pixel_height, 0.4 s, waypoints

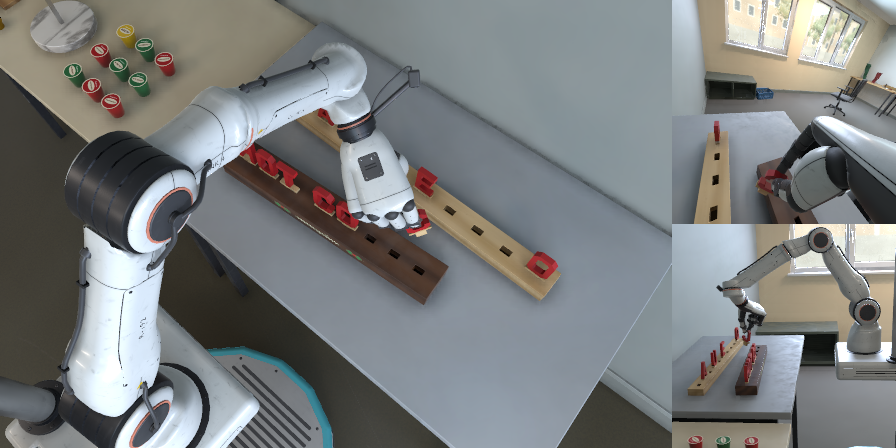R 119 878 441, 37 93 -1, 15 -7 -99, 0, tips 21 51 176, 24 79 178, 9 64 89, -14 60 80, -31 59 72. Base. Camera 1035, -2 90 43, 100 2 0

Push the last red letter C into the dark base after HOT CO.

R397211157509547513501t502516495i502485495m500500500r500500500l501500500 B501499500
